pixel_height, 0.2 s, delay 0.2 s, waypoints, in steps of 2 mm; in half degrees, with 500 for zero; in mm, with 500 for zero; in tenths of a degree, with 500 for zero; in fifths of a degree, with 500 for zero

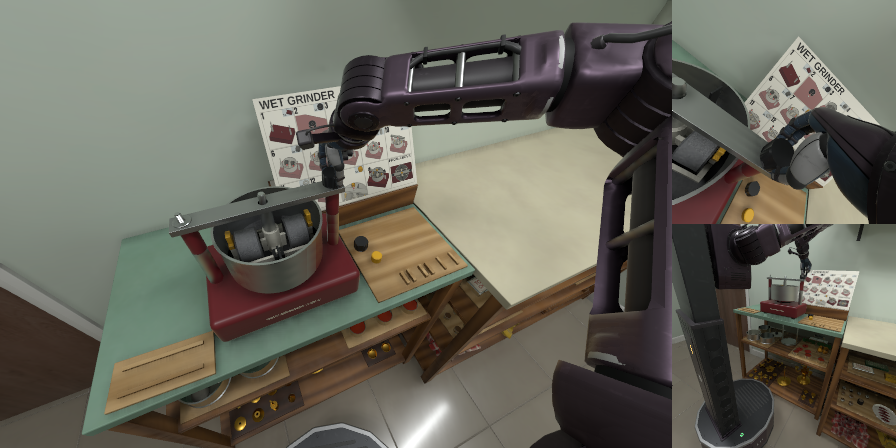R -7 288 406, 0 100 1, -32 -1 95, 28, tips 6 19 104, 21 59 105, 5 59 105, -9 36 47, -18 35 43. Base. Head -8 46. Camera 1395, 0 72 69, 100 0 0

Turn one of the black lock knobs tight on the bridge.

R330174554500501500485t520537482i496479492m500482492r500500500l500500500 B500500500
